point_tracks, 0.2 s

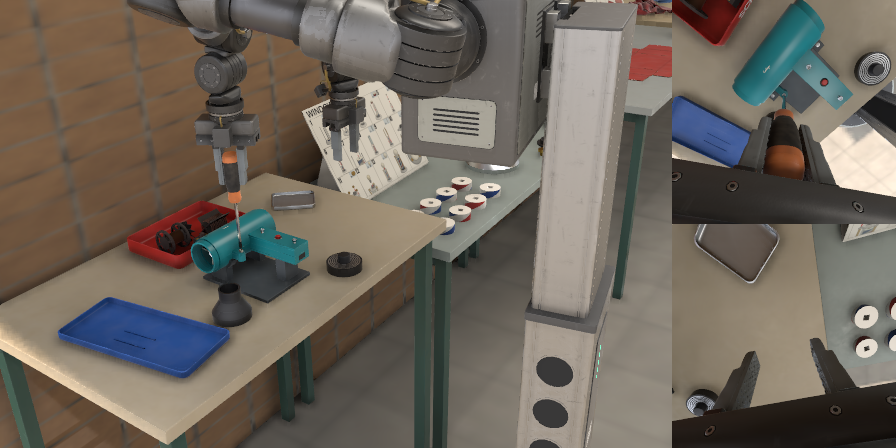R 24 -172 1803, 5 90 43, 60 -37 71, 56. L -196 -89 1451, 4 89 45, 99 3 -15, 29. Base. Camera 791, -4 -90 -44
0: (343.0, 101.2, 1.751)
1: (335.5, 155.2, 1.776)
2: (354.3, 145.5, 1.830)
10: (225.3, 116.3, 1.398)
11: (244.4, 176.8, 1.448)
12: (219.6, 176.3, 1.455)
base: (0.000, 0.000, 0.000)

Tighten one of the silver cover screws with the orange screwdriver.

0: (343.0, 101.1, 1.751)
1: (335.5, 155.2, 1.776)
2: (354.3, 145.4, 1.830)
10: (225.7, 116.2, 1.399)
11: (236.9, 175.6, 1.455)
12: (226.6, 177.4, 1.449)
